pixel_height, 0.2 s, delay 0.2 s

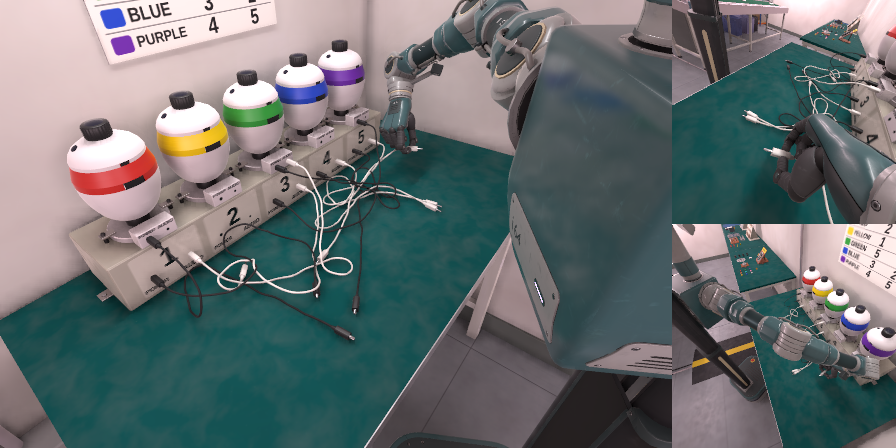R 179 463 870, 32 92 -20, -54 1 -84, 0, tips 18 35 106, 19 56 108, 6 45 63, -10 42 57, -22 42 52. Base. Camera 538, -2 62 78, 100 3 0

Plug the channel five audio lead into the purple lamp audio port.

R414129138511435502499t501512494i501489494m500500500r500500500l500500499 B500500500
